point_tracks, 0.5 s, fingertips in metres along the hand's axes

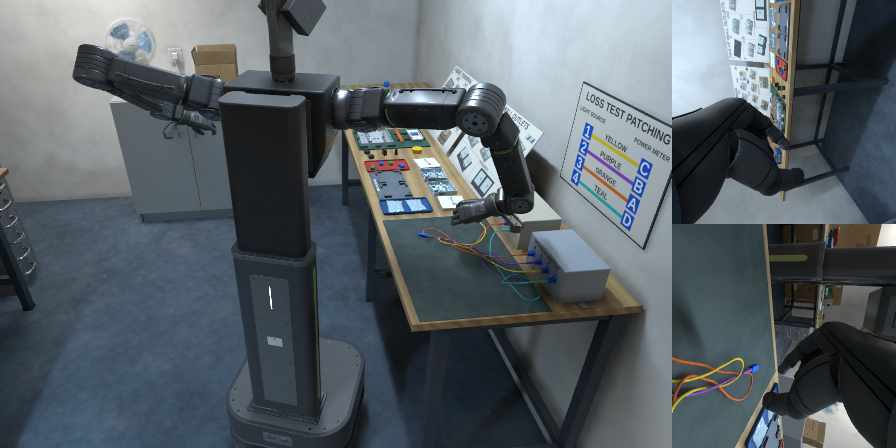R 359 -4 1436, -16 24 96, -97 12 -19, 14, tips 13 21 105, 12 58 105, 6 37 62, -8 34 56, -18 33 50. L -445 -315 1723, 0 22 98, -100 1 0, 13, tips 12 -22 104, 13 -58 106, 5 -37 62, -8 -34 56, -18 -33 50. Base. Camera 836, -1 -86 -52
0: (477.0, 210.6, 1.321)
1: (464.6, 220.8, 1.439)
2: (453.7, 222.3, 1.432)
3 thumb: (0.013, 0.021, 0.105)
4 index: (0.012, 0.058, 0.105)
5 middle: (0.006, 0.037, 0.062)
6 ring: (-0.008, 0.034, 0.056)
7 little: (-0.018, 0.033, 0.050)
10: (197.4, 117.3, 1.606)
11: (201.9, 132.2, 1.723)
12: (211.5, 132.1, 1.723)
13 thumb: (0.012, -0.022, 0.104)
14 index: (0.013, -0.058, 0.106)
15 middle: (0.005, -0.037, 0.062)
16 ring: (-0.008, -0.034, 0.056)
17 little: (-0.018, -0.033, 0.050)
base: (0.000, 0.000, 0.000)

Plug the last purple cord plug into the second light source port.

0: (466.5, 203.0, 1.397)
1: (440.2, 216.4, 1.500)
2: (434.2, 220.8, 1.479)
3 thumb: (0.014, 0.021, 0.105)
4 index: (0.013, 0.057, 0.105)
5 middle: (0.006, 0.037, 0.061)
10: (197.4, 117.3, 1.607)
11: (201.9, 132.2, 1.724)
12: (211.6, 132.1, 1.724)
13 thumb: (0.012, -0.022, 0.105)
16 ring: (-0.008, -0.034, 0.055)
